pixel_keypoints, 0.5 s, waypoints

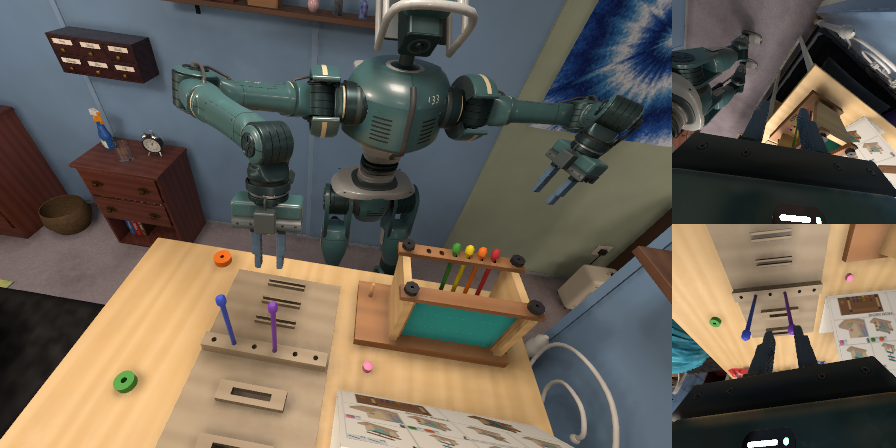R -119 65 549, -9 89 45, 100 6 7, 27. L 521 -76 764, -29 72 63, 22 69 -69, 39. Base. Camera 719, 9 -72 -69

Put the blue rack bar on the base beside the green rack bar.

R379477456370566469396572460 L745391500 B500500500
